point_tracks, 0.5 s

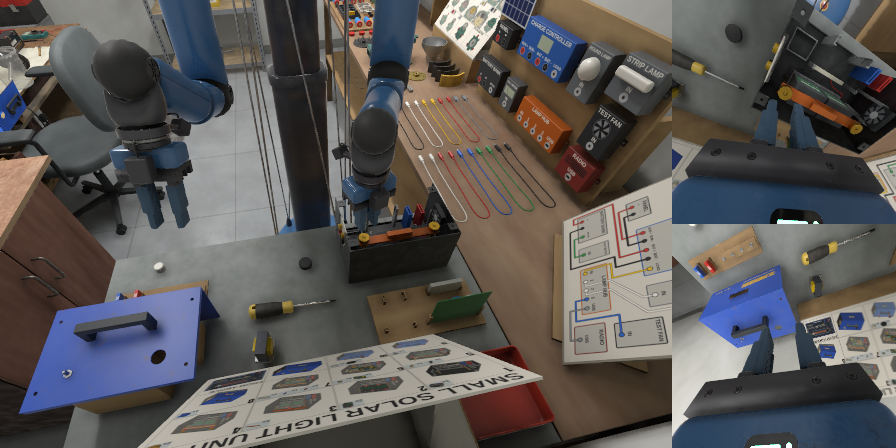R -277 -9 547, 2 88 47, 100 -2 0, 33. L 65 -8 710, 1 65 76, 88 -37 30, 21. Base. Camera 726, -1 -64 -76
0: (147.9, 145.9, 0.491)
1: (152.5, 218.0, 0.547)
2: (184.3, 217.2, 0.547)
10: (369.0, 177.7, 0.618)
11: (373.2, 215.9, 0.716)
12: (356.9, 223.0, 0.703)
base: (0.000, 0.000, 0.000)

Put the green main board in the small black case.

0: (148.2, 146.1, 0.491)
1: (152.7, 218.1, 0.547)
2: (184.5, 217.3, 0.547)
10: (426.8, 216.3, 0.590)
11: (418.2, 246.4, 0.695)
12: (412.3, 262.5, 0.669)
